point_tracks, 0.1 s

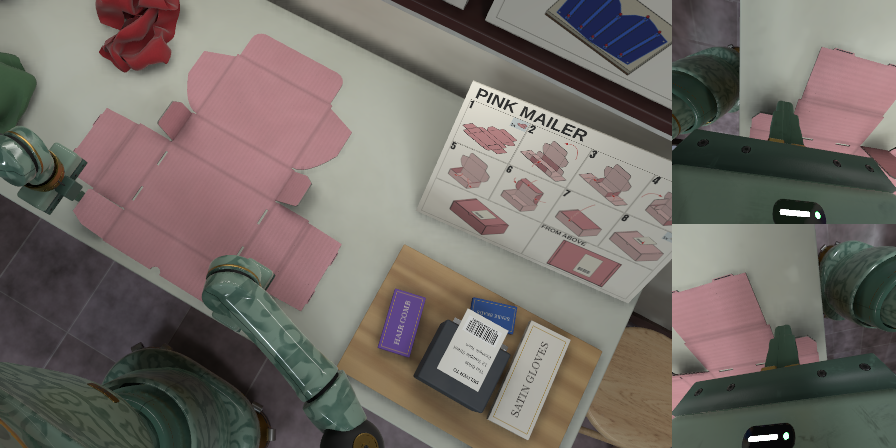R -148 137 1093, 1 23 97, -52 83 -19, 0. L -482 -56 1144, 2 23 97, 51 -84 19, 0. Base. Camera 1135, -1 -24 -97
0: (240.8, 292.3, 0.976)
1: (254.7, 295.5, 1.095)
2: (248.5, 305.1, 1.091)
10: (45.2, 173.1, 1.027)
11: (78.9, 188.7, 1.145)
12: (72.6, 197.6, 1.142)
base: (0.000, 0.000, 0.000)

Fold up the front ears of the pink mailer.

0: (228.3, 285.1, 0.975)
1: (239.0, 287.1, 1.094)
2: (232.8, 296.7, 1.090)
10: (54.9, 178.7, 1.021)
11: (91.3, 196.7, 1.138)
12: (84.9, 205.7, 1.134)
